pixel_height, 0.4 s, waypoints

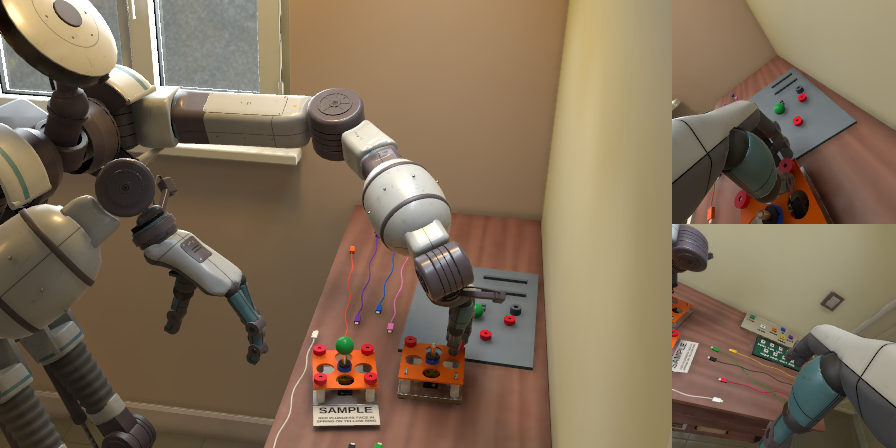R -171 741 1107, 0 100 0, 92 0 -40, 119, tips 21 -14 152, 30 130 154, 6 130 155. L 243 988 1463, 1 100 2, -25 2 -97, 17, tips 20 -38 152, 33 -75 153, 9 -74 152. Base. Camera 1059, 0 45 89, 100 -1 0

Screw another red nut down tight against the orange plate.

R214333319 L456341071499513501483t505472490i499510497m500508497 B500500500
